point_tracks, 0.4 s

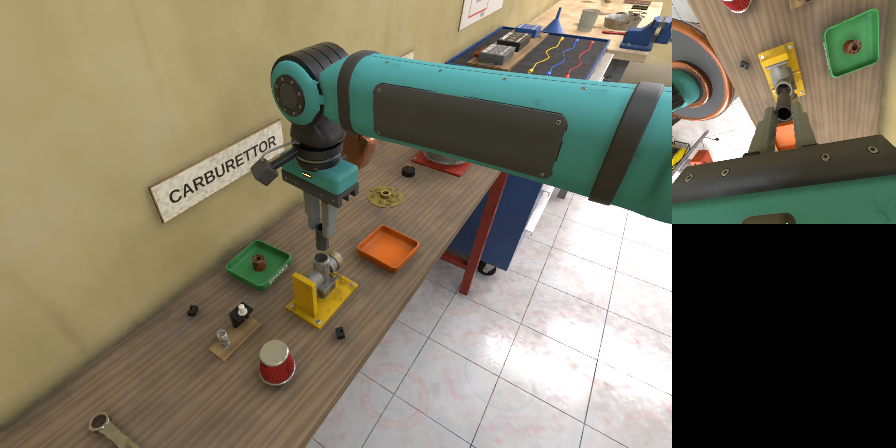R -23 1 598, 1 76 65, -76 -41 50, 21. Camera 563, -1 -77 -64
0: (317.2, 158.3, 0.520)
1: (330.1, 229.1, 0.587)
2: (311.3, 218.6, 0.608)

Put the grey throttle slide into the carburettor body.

0: (314.8, 165.3, 0.524)
1: (326.3, 234.3, 0.592)
2: (310.3, 225.2, 0.610)
